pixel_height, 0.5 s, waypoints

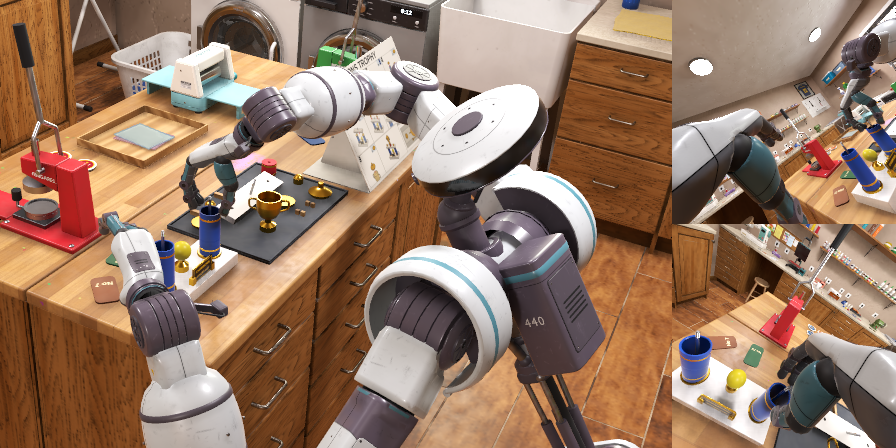R -187 930 1635, -1 100 -1, -90 0 44, 46, tips 21 24 153, 34 91 155, 9 91 155. L -286 858 1271, -38 66 65, 33 75 -57, 119, tips 21 14 152, 30 -130 154, 6 -130 154. Base. Camera 1081, 4 51 86, 100 -8 0

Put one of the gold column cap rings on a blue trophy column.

R206175179500500500514t500493500i499507500m500507500 L124267222i500500500m500500500 B500500500
